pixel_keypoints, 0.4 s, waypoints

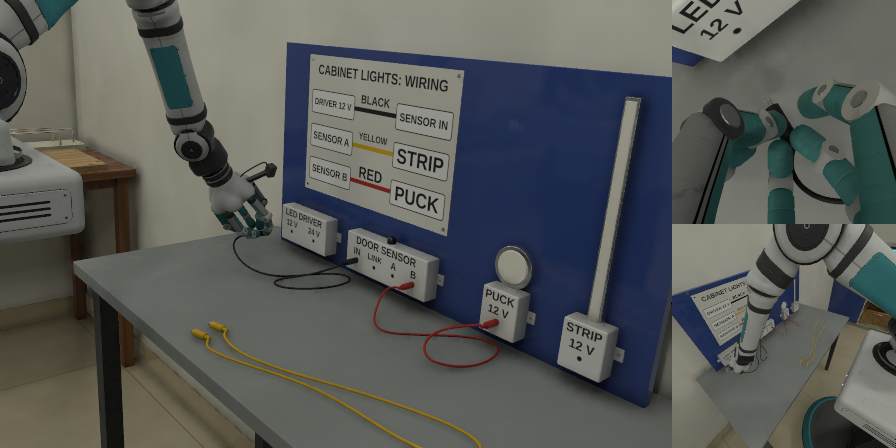R -175 11 1437, 39 70 60, -65 67 -35, 7, tips 0 -11 144, 27 -9 147, 9 7 144, -9 8 145, -27 -9 146. Base. Camera 1301, 5 -96 -29

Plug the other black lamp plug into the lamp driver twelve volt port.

R406450524439502519433511522t500501499i499500500m495500498r505498498l500500500
